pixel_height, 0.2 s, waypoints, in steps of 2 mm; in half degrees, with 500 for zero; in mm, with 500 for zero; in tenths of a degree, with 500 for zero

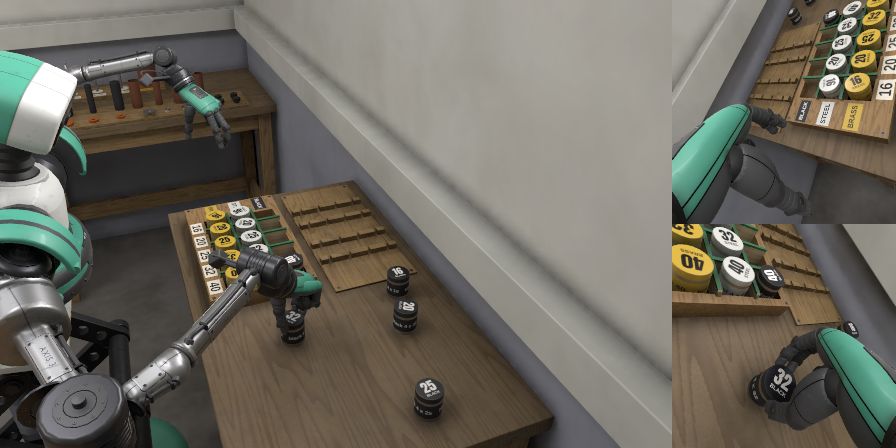R -89 726 816, 0 100 1, 42 -1 91, 39, tips 15 18 124, 24 73 126, 7 73 125, -9 40 59, -21 40 54. L -342 601 1361, -1 100 -1, -91 -1 41, 93, tips 15 7 124, 24 -101 126, 7 -101 125, -10 -40 66, -21 -39 60. Base. Camera 1642, 0 54 84, 100 1 0

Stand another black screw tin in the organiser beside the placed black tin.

R291313462500500500485t502521496i499489498m500490497r500500498l500500499 L205138520t500500500i500500500m500499499r500500500l500500500 B500500500
